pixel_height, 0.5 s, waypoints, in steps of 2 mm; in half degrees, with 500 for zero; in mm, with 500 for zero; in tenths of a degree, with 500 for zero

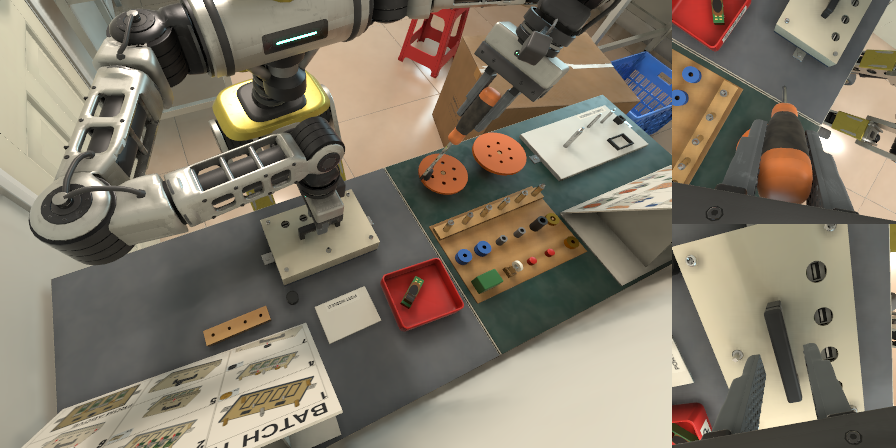R -10 558 311, 0 100 0, -41 0 91, 32. L 243 378 410, -32 94 -14, -65 -11 75, 29. Base. Camera 1451, 4 88 48, 100 -5 0

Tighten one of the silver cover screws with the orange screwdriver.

R264231456500500500500 L420156527523443482473 B500500500
